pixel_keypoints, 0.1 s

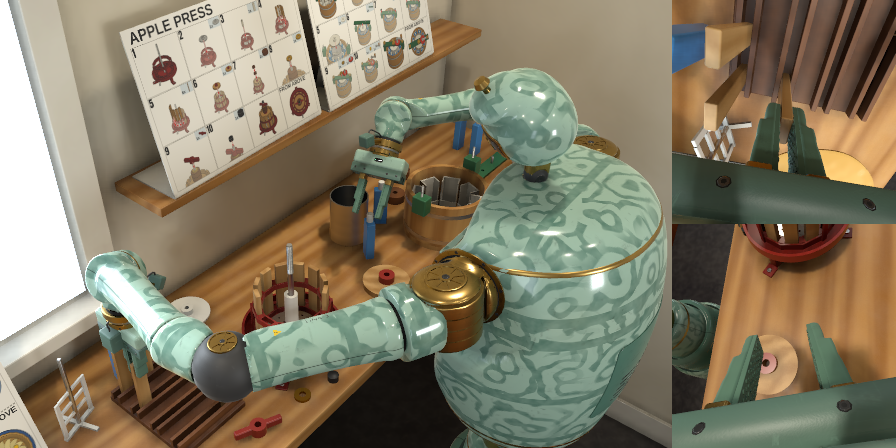R 68 -29 1513, -27 96 -4, -91 -25 32, 41. L -345 250 1242, -1 80 60, 77 38 -51, 9. Base. Camera 1057, 1 -81 -59

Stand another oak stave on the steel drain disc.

R546398500 L289629494305709496298700492 B500500500
